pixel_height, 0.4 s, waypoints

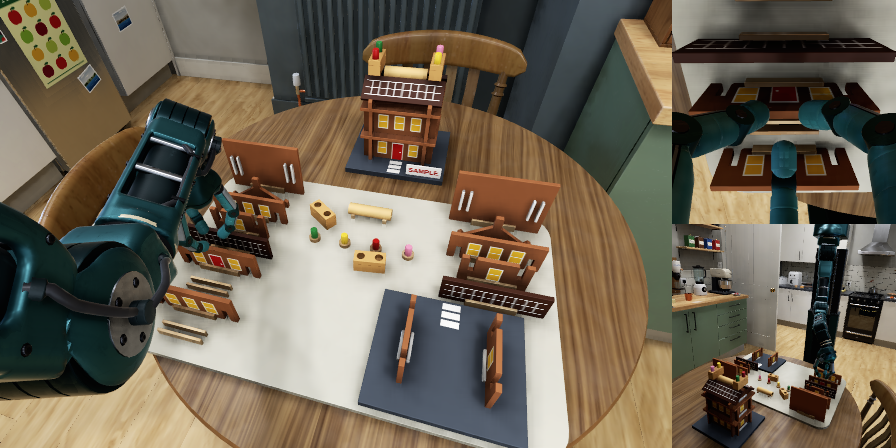R -241 484 433, 1 100 0, 69 0 -72, 25, tips 0 -21 152, 18 10 152, -18 11 153. Base. Camera 588, -4 74 68, 100 5 0

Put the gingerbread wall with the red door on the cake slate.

R212242080500499501501t500501500i499500500m501499500 B500500500
